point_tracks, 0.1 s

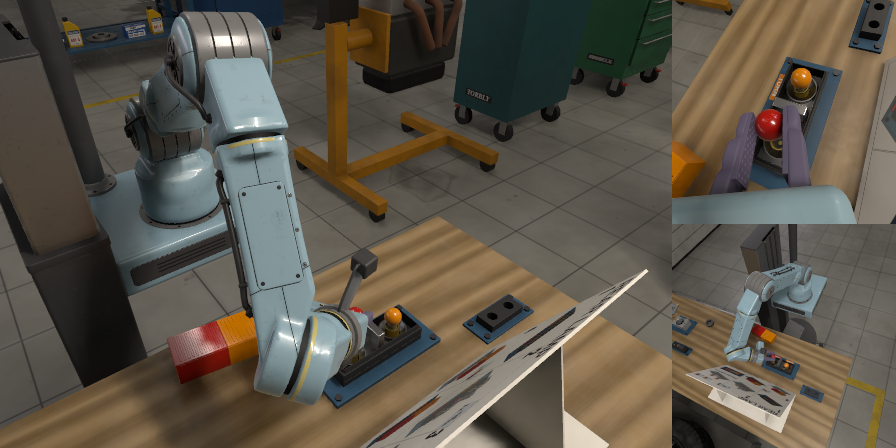R 36 127 690, 40 -3 92, 90 18 -39, 23. Base. Camera 606, -1 -82 -58
0: (324.2, 337.4, 0.580)
1: (346.7, 312.5, 0.699)
2: (376.3, 320.5, 0.682)
base: (0.000, 0.000, 0.000)

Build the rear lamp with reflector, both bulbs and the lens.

0: (321.2, 358.0, 0.593)
1: (350.5, 328.9, 0.707)
2: (364.0, 332.4, 0.699)
